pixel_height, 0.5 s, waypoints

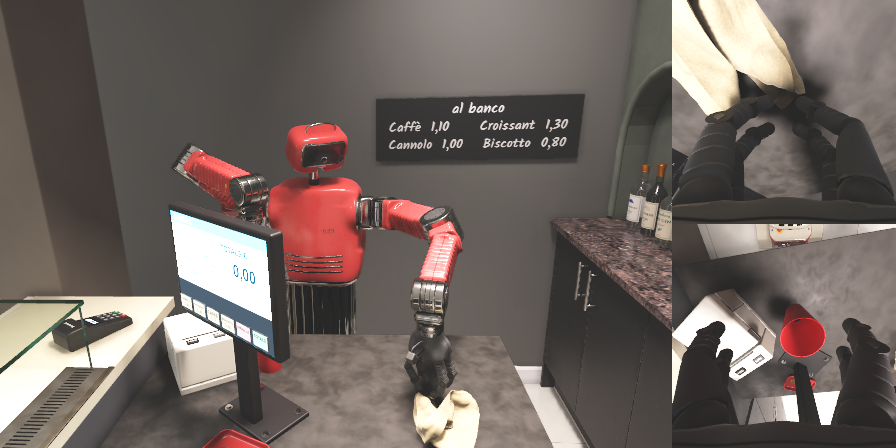R -221 518 1182, 0 100 0, 98 0 -17, 126, tips 18 -74 147, 18 74 147, -18 74 147, -18 -74 147. L 201 714 990, 5 100 6, -75 0 66, 23, tips 18 20 147, 18 -19 147, -18 -19 147, -18 19 147. Camera 755, -1 30 95, 100 3 0

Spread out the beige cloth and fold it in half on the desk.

R255277238 L429391023502500498503t500501500i500498500m500498500r500502500
